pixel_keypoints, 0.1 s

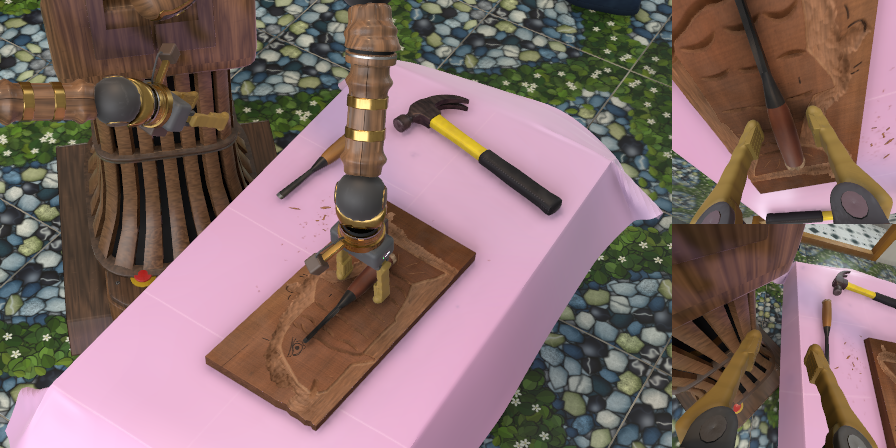R -213 -183 1805, 51 -2 86, 74 52 -43, 55. L 41 86 1718, 3 60 80, -78 -48 40, 55. Camera 1386, 2 -66 -75

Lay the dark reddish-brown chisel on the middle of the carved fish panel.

R320322500 L525501492507553492545590492
